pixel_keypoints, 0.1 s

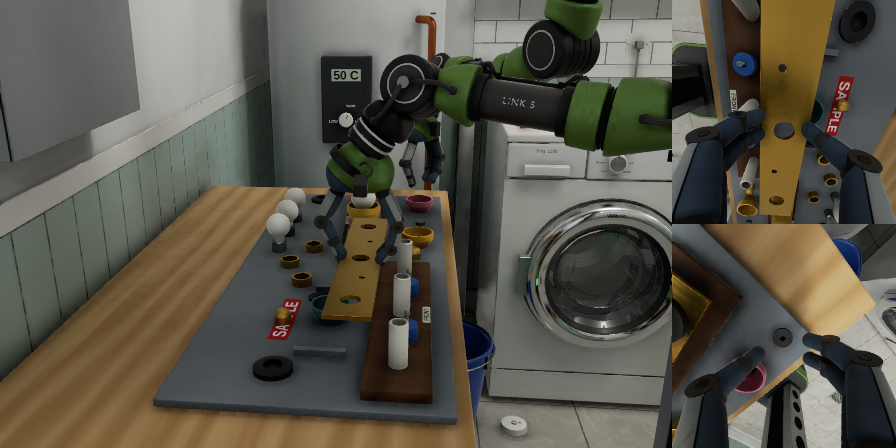R 192 -105 1526, 1 95 33, 74 -23 63, 40, tips 0 -29 145, 12 28 146, -12 28 146. L 35 36 934, 2 94 33, -99 -3 13, 39, tips 0 28 145, 12 -28 147, -12 -28 147. Base. Camera 470, -1 -94 -33

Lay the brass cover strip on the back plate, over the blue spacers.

R585352500573434499593426501t500500500i500500500m500500500 L529412499513536498544537500t500484495i500512497m500512497 B500500500
